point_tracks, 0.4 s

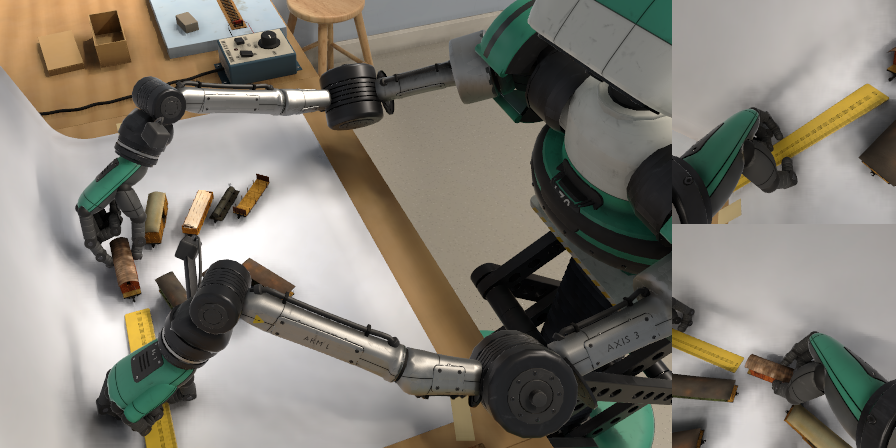R -300 43 913, 16 92 37, -93 27 -25, 10, tips 15 29 124, 15 65 125, 7 44 67, -9 41 60, -21 40 55. L -220 224 787, 0 70 72, 94 -24 24, 18, tips 16 -24 107, 17 -68 108, 6 -45 64, -10 -42 57, -22 -41 52. Camera 723, 1 -69 -72
0: (95.6, 172.8, 0.869)
1: (132.1, 250.4, 0.917)
2: (110.2, 256.4, 0.909)
3: (0.015, 0.029, 0.124)
4: (0.015, 0.065, 0.125)
5: (0.007, 0.044, 0.067)
6: (-0.009, 0.041, 0.060)
7: (-0.021, 0.040, 0.055)
10: (131.2, 353.4, 0.701)
11: (169.1, 403.3, 0.792)
12: (137.8, 413.0, 0.783)
13: (0.016, -0.024, 0.107)
14: (0.017, -0.068, 0.108)
15: (0.006, -0.045, 0.064)
16: (-0.010, -0.042, 0.057)
17: (-0.022, -0.041, 0.052)

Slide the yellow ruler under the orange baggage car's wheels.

0: (95.4, 167.1, 0.895)
1: (127.2, 247.9, 0.920)
2: (112.9, 251.8, 0.915)
3: (0.015, 0.035, 0.123)
4: (0.016, 0.060, 0.124)
5: (0.007, 0.044, 0.066)
6: (-0.010, 0.042, 0.059)
7: (-0.021, 0.041, 0.054)
10: (128.6, 340.5, 0.713)
11: (160.9, 392.8, 0.802)
12: (142.6, 398.5, 0.797)
13: (0.017, -0.026, 0.105)
14: (0.018, -0.064, 0.106)
15: (0.006, -0.044, 0.064)
16: (-0.011, -0.042, 0.058)
17: (-0.021, -0.041, 0.053)
